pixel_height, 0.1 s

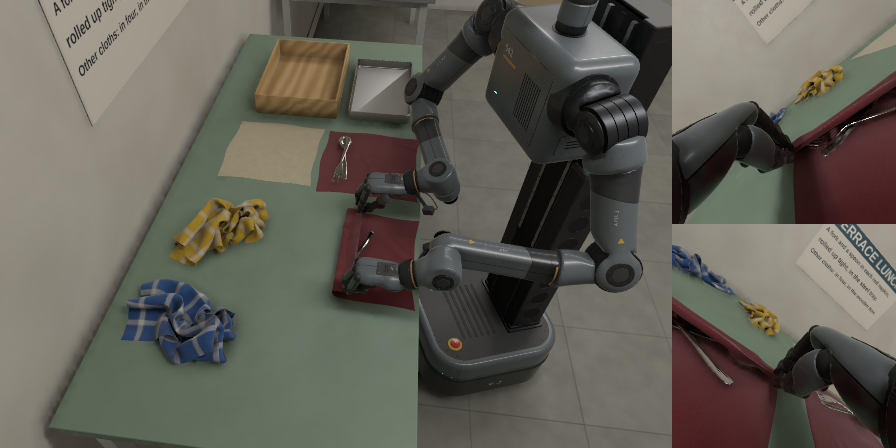R 74 927 922, -50 87 6, -86 -50 12, 0, tips 17 38 124, 24 50 125, 6 46 124, -14 43 56. L 42 925 666, -50 87 6, 86 50 -12, 0, tips 16 -39 124, 24 -51 125, 6 -47 124, -14 -42 57. Base. Camera 963, 1 73 68, 100 -1 0

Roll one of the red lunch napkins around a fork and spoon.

R363207032500500501500t504530486i499484493m500489493r500499501 L353287033500500500500t504470486i499518492m500512493r500501500 B500500500
